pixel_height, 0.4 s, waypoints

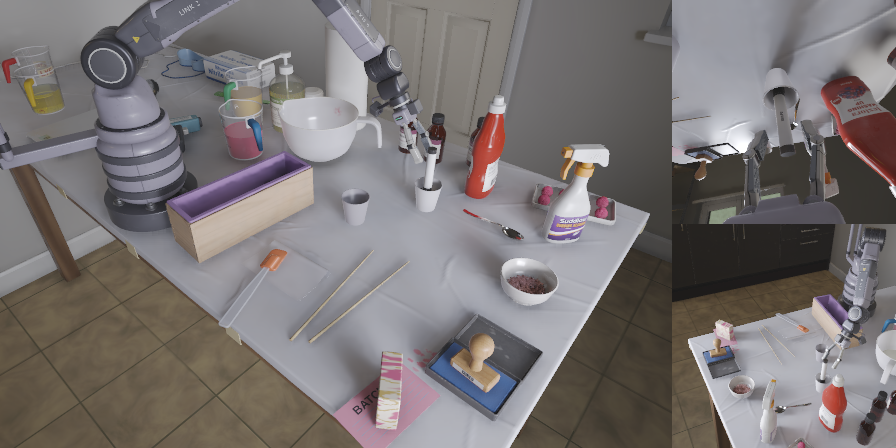R 186 493 903, 46 84 -29, 56 -1 83, 44. Camera 633, 0 61 79, 100 0 0

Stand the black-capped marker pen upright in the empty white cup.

R422129188500500500500
